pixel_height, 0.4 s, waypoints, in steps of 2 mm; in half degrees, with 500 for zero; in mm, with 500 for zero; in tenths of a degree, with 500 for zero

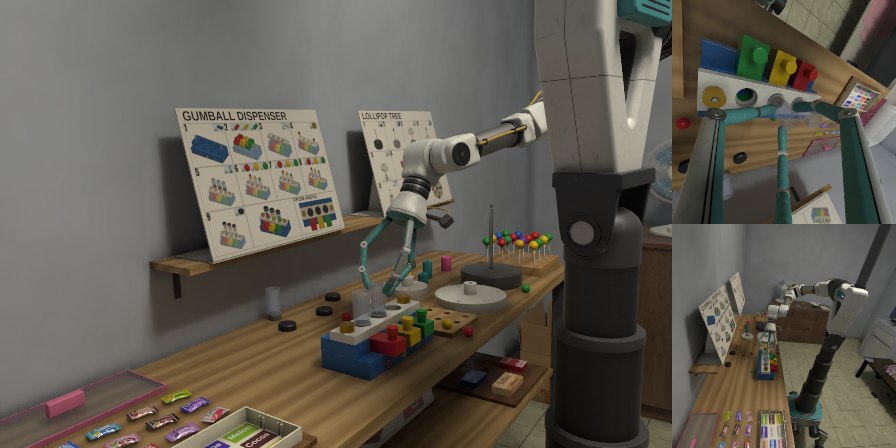R 78 306 1070, -38 85 -38, -63 -53 -57, 33, tips 0 -21 198, 21 10 199, -22 10 198. Base. Camera 1235, -1 16 99, 100 4 0

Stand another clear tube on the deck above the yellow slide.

R381289463501500501485t500500500i493498499m507499499 B500500500
